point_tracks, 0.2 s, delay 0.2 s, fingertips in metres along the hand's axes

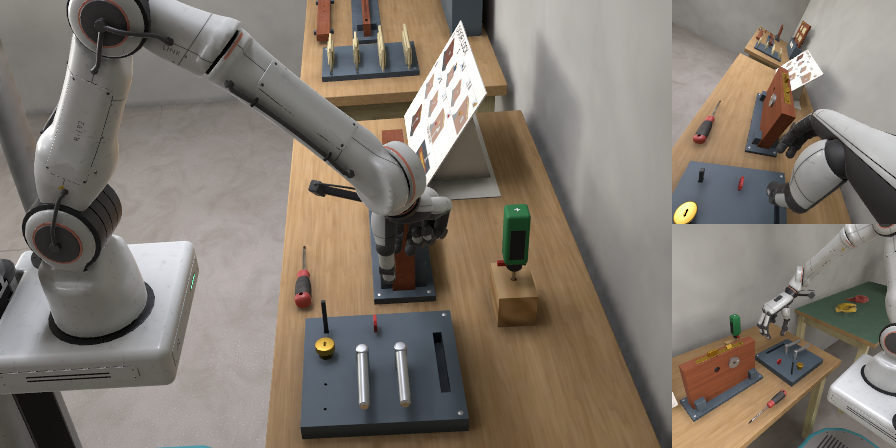R 103 59 1343, 1 79 61, 36 -57 73, 55, tips 21 29 176, 34 104 178, 9 107 178, -14 57 94, -31 55 85. Base. Camera 1021, -8 -82 -57
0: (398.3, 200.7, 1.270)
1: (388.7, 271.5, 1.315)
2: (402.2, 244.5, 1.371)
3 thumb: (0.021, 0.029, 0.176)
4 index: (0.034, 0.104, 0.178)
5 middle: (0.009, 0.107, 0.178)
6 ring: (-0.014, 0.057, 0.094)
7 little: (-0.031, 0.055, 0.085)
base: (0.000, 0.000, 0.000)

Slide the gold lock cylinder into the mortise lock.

0: (345.4, 246.3, 1.273)
1: (334.0, 311.2, 1.326)
2: (352.5, 289.0, 1.369)
3 thumb: (0.021, 0.036, 0.175)
4 index: (0.034, 0.097, 0.177)
5 middle: (0.009, 0.099, 0.177)
6 ring: (-0.015, 0.057, 0.093)
7 little: (-0.030, 0.055, 0.084)
